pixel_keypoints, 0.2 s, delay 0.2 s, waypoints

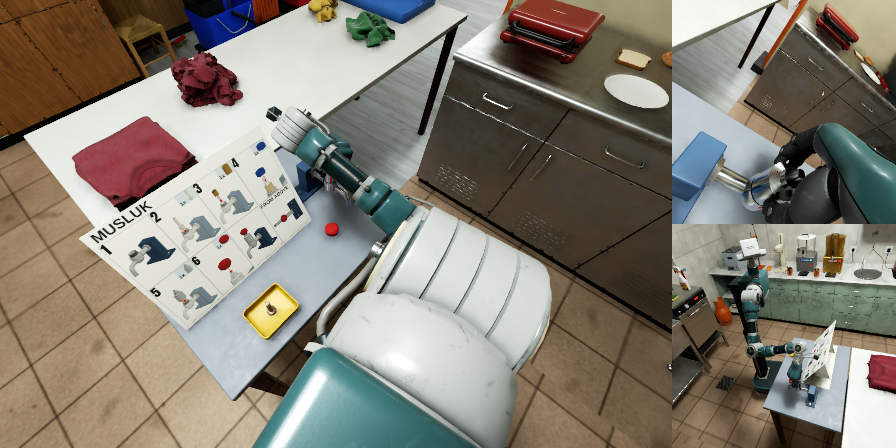R -14 -147 784, 1 53 85, 73 -58 36, 35, tips 17 21 124, 24 72 125, 6 71 126, -10 43 56, -22 42 51. Base. Head -57 57. Camera 730, 0 -54 -84

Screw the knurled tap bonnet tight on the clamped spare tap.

R493361501490429491496403509t499494500i500505500m500505500r500500500l501499500 B500500500 E500500
